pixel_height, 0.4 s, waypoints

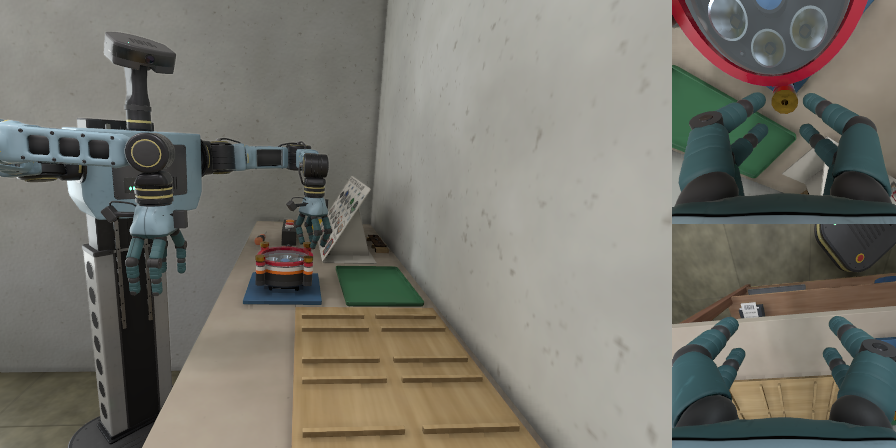R -307 260 634, 1 100 -1, -1 1 100, 87, tips 19 -52 131, 19 52 131, -19 52 131, -19 -52 131. L -53 298 1050, 0 100 0, -66 1 75, 35, tips 18 26 131, 19 -26 131, -19 -25 131, -19 25 131. Base. Camera 422, 1 23 97, 100 -5 0

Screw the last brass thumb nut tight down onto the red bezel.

R159275162500500500501t500500500i500500500m500500500r500500500 L306239124500379500499t500500500i500500500m500500500r500500500 B500500500
